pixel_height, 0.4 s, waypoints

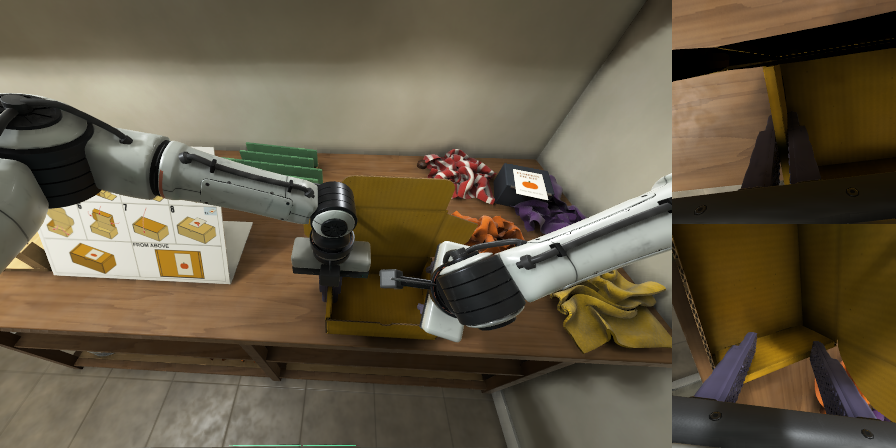R 184 464 237, 16 88 45, 29 -47 83, 63. L -12 509 247, -3 100 0, 100 3 -6, 9. Base. Head 0 49. Camera 535, 0 75 66, 100 0 0

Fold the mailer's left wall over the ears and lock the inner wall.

R427291064497499511498 L328294024500501504491 B499500500 E501500
